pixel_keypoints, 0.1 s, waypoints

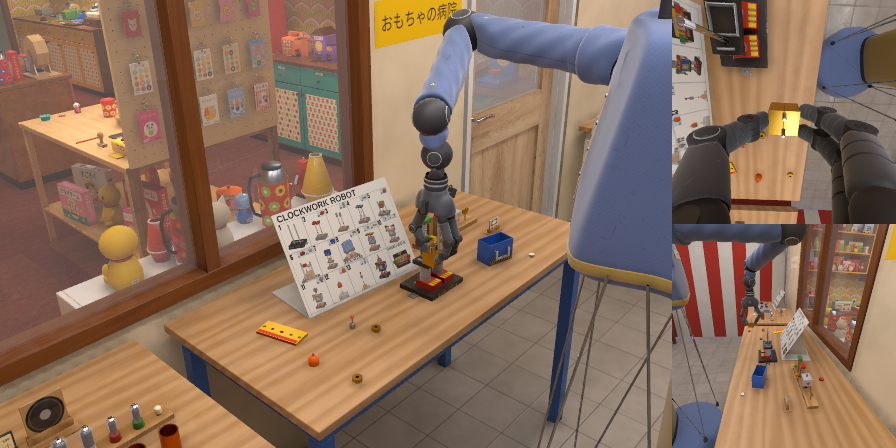R 253 70 1706, 3 91 42, 69 28 -67, 35, tips 0 -29 176, 15 28 178, -15 28 178. Base. Camera 1000, -5 -91 -42

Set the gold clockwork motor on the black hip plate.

R600447523593506519605513525t500512496i500490497m500490497 B500500500
